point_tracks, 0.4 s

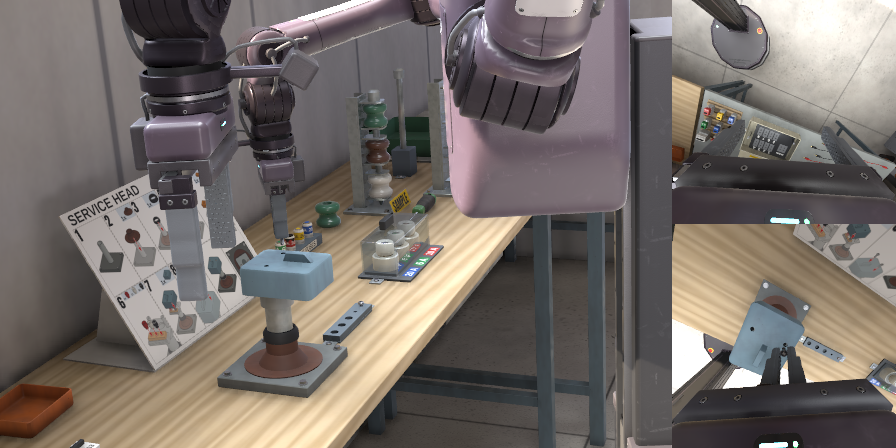R -88 8 1781, 8 95 30, -16 -28 95, 9. L -101 26 889, 8 95 30, -9 31 -95, 110. Base. Camera 1590, -8 -95 -30
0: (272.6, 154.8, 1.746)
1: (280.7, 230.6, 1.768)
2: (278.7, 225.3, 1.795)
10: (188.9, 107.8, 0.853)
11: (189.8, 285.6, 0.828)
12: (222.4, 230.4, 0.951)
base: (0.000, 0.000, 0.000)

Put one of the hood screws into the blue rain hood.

0: (273.3, 156.8, 1.748)
1: (281.0, 231.6, 1.774)
2: (279.6, 227.9, 1.793)
10: (190.1, 107.4, 0.853)
11: (191.0, 285.2, 0.827)
12: (223.5, 230.2, 0.951)
